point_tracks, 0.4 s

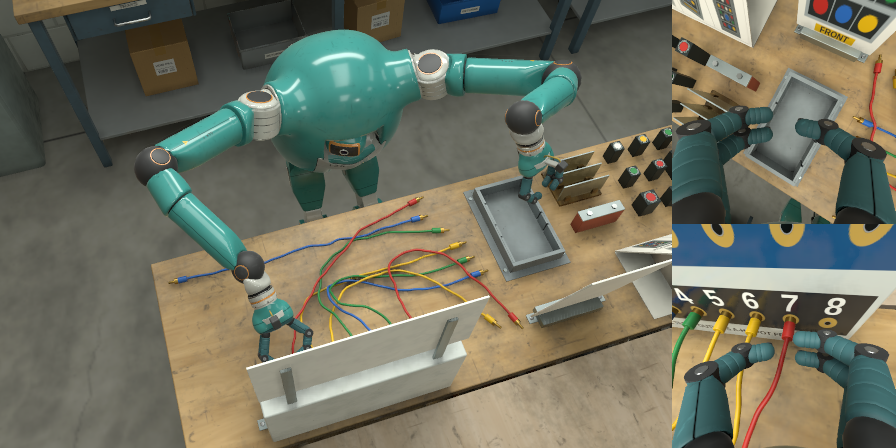R -92 303 1447, 42 90 14, -87 44 -21, 19, tips 0 -18 129, 12 17 131, -12 19 132. L 488 -73 1538, 40 65 65, -72 66 -21, 22, tips 0 20 130, 12 -19 131, -12 -19 131. Base. Camera 2390, 0 -50 -87
0: (269.9, 313.1, 1.429)
1: (301.2, 356.7, 1.451)
2: (285.5, 365.3, 1.443)
3: (0.000, -0.018, 0.129)
4: (0.012, 0.017, 0.131)
5: (-0.012, 0.019, 0.132)
10: (533.2, 155.2, 1.459)
11: (537.7, 197.6, 1.533)
12: (549.3, 186.0, 1.542)
13: (0.000, 0.020, 0.130)
14: (0.012, -0.019, 0.131)
15: (-0.012, -0.019, 0.131)
base: (0.000, 0.000, 0.000)

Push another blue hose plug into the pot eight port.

0: (262.1, 289.8, 1.425)
1: (283.0, 339.8, 1.444)
2: (266.0, 344.2, 1.439)
5: (-0.012, 0.017, 0.131)
10: (533.2, 155.4, 1.460)
11: (537.6, 197.8, 1.534)
12: (549.4, 186.0, 1.543)
14: (0.012, -0.019, 0.130)
15: (-0.012, -0.020, 0.130)
